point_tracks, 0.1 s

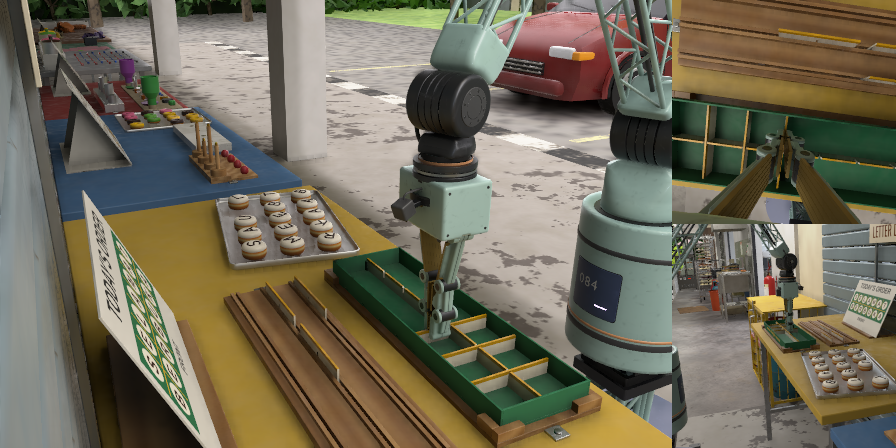R 156 152 975, 2 93 36, -42 -32 85, 2. Camera 532, -1 -93 -36
0: (439.7, 250.3, 0.932)
1: (440.2, 324.9, 0.966)
2: (432.4, 318.5, 0.984)

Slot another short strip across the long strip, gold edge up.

0: (439.9, 251.5, 0.933)
1: (439.9, 325.8, 0.967)
2: (432.6, 319.9, 0.984)
